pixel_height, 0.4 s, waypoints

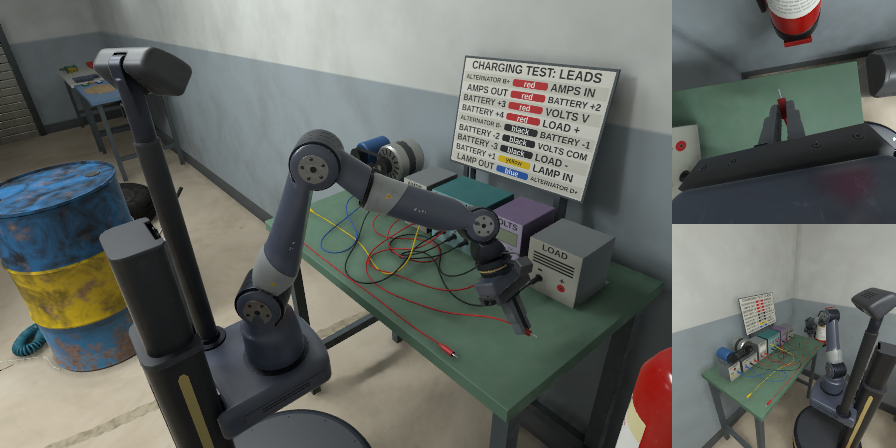R 307 649 690, 33 86 -38, -74 -1 -67, 11. Base. Camera 723, -5 48 87, 100 10 0

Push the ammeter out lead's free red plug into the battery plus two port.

R489264151500450500489 B500500500
